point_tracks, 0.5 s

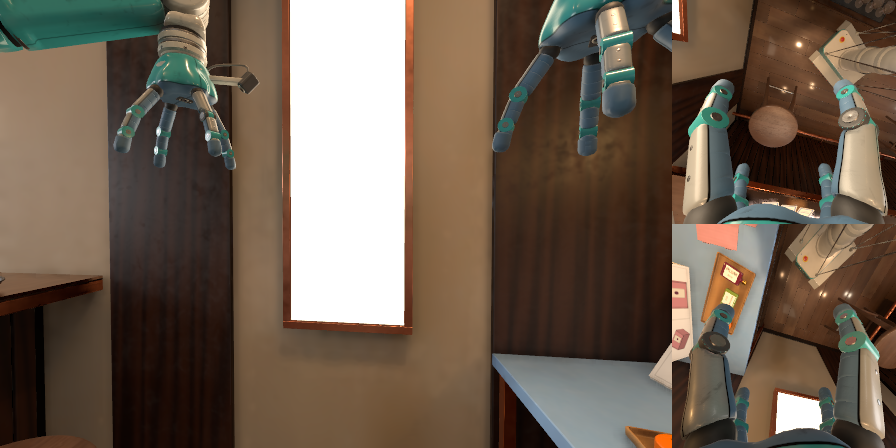R 225 -82 247, 0 100 2, -82 -1 57, 126, tips 0 -73 123, 72 0 123, 0 72 123, -72 0 123. L -211 -97 402, 0 100 2, 82 1 -57, 126, tips 0 73 123, 73 0 123, 0 -73 123, -73 0 123. Base. Head 35 1. Camera 1176, 0 -100 -2
0: (600.8, -16.3, 0.245)
1: (736.1, 108.2, 0.205)
2: (500.2, 139.8, 0.289)
3: (0.000, -0.073, 0.123)
4: (0.072, 0.000, 0.123)
5: (0.000, 0.072, 0.123)
6: (-0.072, 0.000, 0.123)
10: (182.5, 66.3, 0.400)
11: (213.8, 146.4, 0.361)
12: (158.7, 159.4, 0.444)
13: (0.000, 0.073, 0.123)
14: (0.073, 0.000, 0.123)
15: (0.000, -0.073, 0.123)
16: (-0.073, 0.000, 0.123)
base: (0.000, 0.000, 0.000)
head: (0.608, 0.021)

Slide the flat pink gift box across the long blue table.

0: (599.9, -15.6, 0.245)
1: (735.3, 108.7, 0.206)
2: (499.7, 140.3, 0.289)
10: (183.5, 67.3, 0.401)
11: (214.7, 147.1, 0.362)
12: (159.6, 160.1, 0.445)
base: (-0.008, 0.012, -0.251)
